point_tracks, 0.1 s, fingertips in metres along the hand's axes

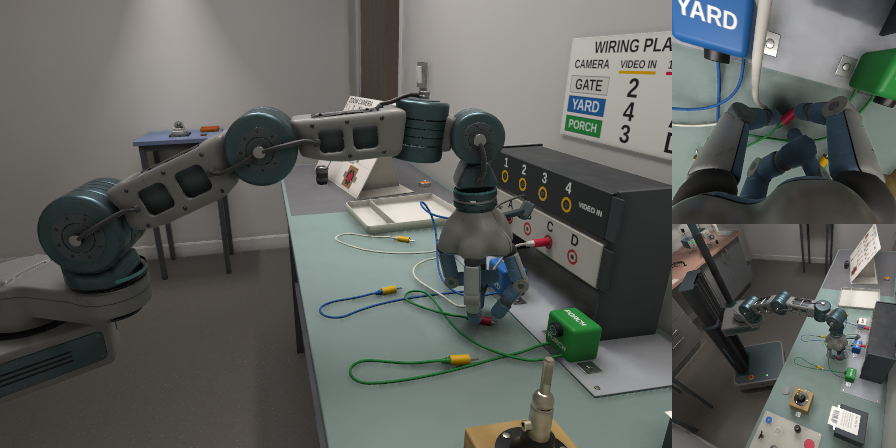R 216 126 700, 10 95 31, -36 33 -87, 21, tips 0 -20 158, 31 0 157, 0 20 158, 24 0 98. Base. Camera 393, -3 -94 -34
0: (474.3, 231.6, 0.663)
1: (476.3, 298.6, 0.718)
2: (473.7, 311.4, 0.682)
3 thumb: (0.000, -0.020, 0.158)
4 index: (0.031, 0.000, 0.157)
5 middle: (0.000, 0.020, 0.158)
6 ring: (0.024, 0.000, 0.098)
base: (0.000, 0.000, 0.000)

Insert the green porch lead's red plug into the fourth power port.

0: (477.5, 237.2, 0.662)
1: (477.1, 303.5, 0.719)
2: (475.0, 316.6, 0.683)
4 index: (0.032, 0.000, 0.156)
5 middle: (0.000, 0.019, 0.157)
